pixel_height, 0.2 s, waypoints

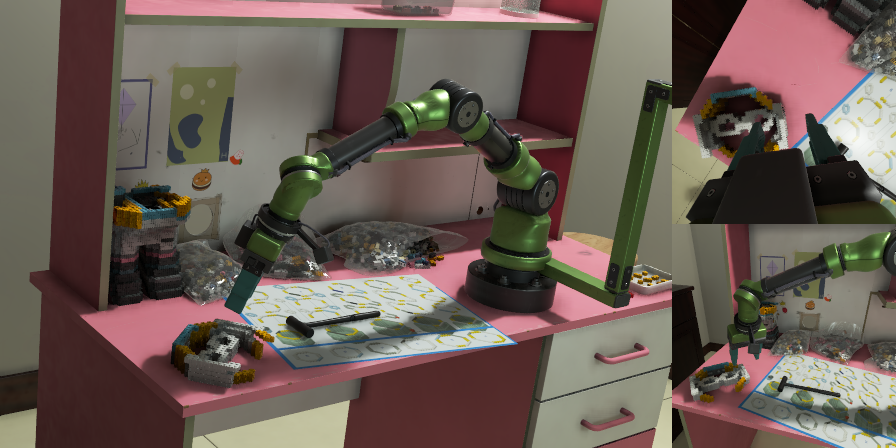R -72 664 1645, -34 94 5, 15 0 99, 60. Camera 744, 4 31 95, 99 -12 0

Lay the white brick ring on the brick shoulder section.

R252275110500487500500
